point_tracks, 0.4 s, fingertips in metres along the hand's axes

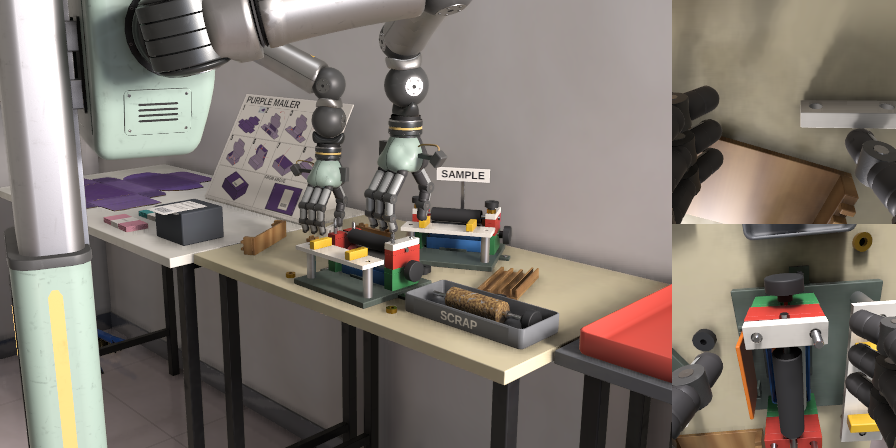R 121 -14 1432, 0 97 25, -74 17 -65, 82, tips 0 -50 145, 23 49 147, 0 50 147, -23 49 147. L -21 -2 1819, -2 98 19, 55 -14 82, 81, tips 0 50 145, 23 -49 147, 0 -49 147, -23 -49 147. Base. Camera 485, -1 -97 -25
0: (403.8, 149.2, 1.403)
1: (421.2, 211.0, 1.466)
2: (382.2, 220.1, 1.399)
3 thumb: (0.000, -0.050, 0.145)
4 index: (0.023, 0.049, 0.147)
5 middle: (0.000, 0.050, 0.147)
6 ring: (-0.023, 0.049, 0.147)
10: (326.8, 169.8, 1.796)
11: (337.9, 219.0, 1.860)
12: (312.9, 225.4, 1.777)
13 thumb: (0.000, 0.050, 0.145)
14 index: (0.023, -0.049, 0.147)
15 middle: (0.000, -0.049, 0.147)
16 ring: (-0.023, -0.049, 0.147)
base: (0.000, 0.000, 0.000)

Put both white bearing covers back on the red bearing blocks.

0: (403.9, 149.2, 1.403)
1: (421.4, 211.1, 1.466)
2: (382.2, 220.2, 1.399)
3 thumb: (0.000, -0.051, 0.145)
5 middle: (0.000, 0.049, 0.147)
6 ring: (-0.023, 0.050, 0.147)
10: (325.2, 165.0, 1.810)
11: (336.5, 213.7, 1.876)
12: (311.3, 220.2, 1.792)
13 thumb: (0.000, 0.051, 0.145)
